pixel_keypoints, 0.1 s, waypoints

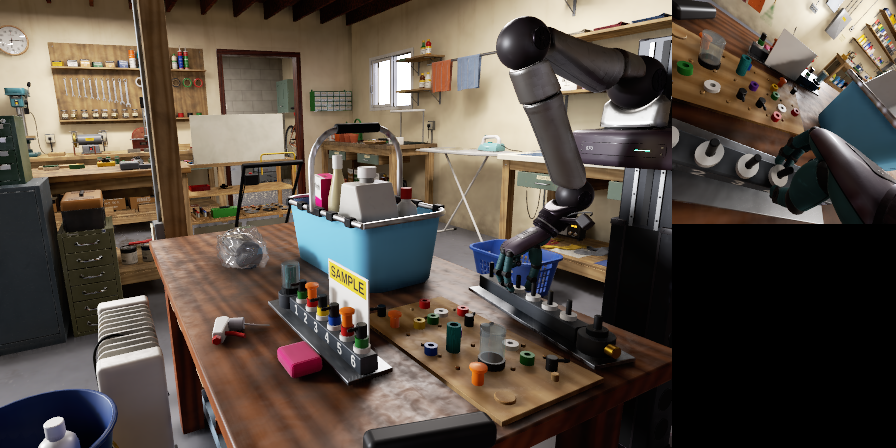R 414 140 1032, -1 97 23, -100 0 -3, 26, tips 13 23 125, 24 64 126, 6 64 125, -10 43 56, -22 42 51. Base. Camera 435, -3 -97 -22

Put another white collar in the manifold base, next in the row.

R684513499691589499667589499t500495500i500507500m500507500r500500501l501500501 B500500500
